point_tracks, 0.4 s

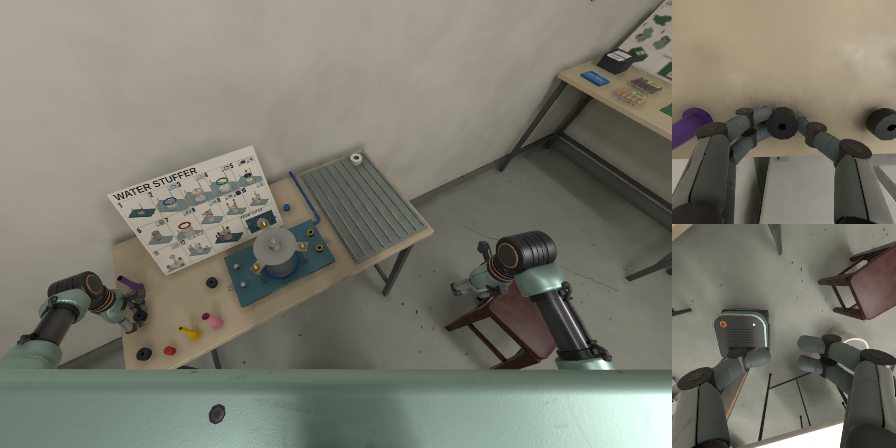R 347 176 699, 0 53 85, 100 -6 4, 26, tips 0 -22 130, 12 21 131, -12 21 131. L -589 277 814, -1 54 84, 40 77 -49, 24, tips 0 21 145, 12 -21 146, -12 -20 147. Base. Head 0 57. Camera 1654, 0 -54 -84
0: (492.9, 273.7, 0.598)
1: (461.0, 291.8, 0.698)
2: (478.4, 290.6, 0.700)
3: (0.000, -0.022, 0.130)
4: (0.012, 0.021, 0.131)
5: (-0.012, 0.021, 0.131)
10: (110.7, 303.8, 0.712)
11: (138.7, 322.4, 0.803)
12: (138.1, 308.4, 0.824)
13: (0.000, 0.021, 0.145)
14: (0.012, -0.021, 0.146)
15: (-0.012, -0.020, 0.147)
base: (0.000, 0.000, 0.000)
head: (0.001, 1.001)

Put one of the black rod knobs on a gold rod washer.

0: (492.9, 273.7, 0.598)
1: (461.0, 291.8, 0.698)
2: (478.5, 290.5, 0.700)
3: (0.000, -0.023, 0.130)
10: (116.5, 298.2, 0.694)
11: (144.8, 315.4, 0.788)
12: (143.4, 306.2, 0.802)
13: (0.000, 0.010, 0.141)
14: (0.012, -0.014, 0.144)
15: (-0.012, -0.009, 0.144)
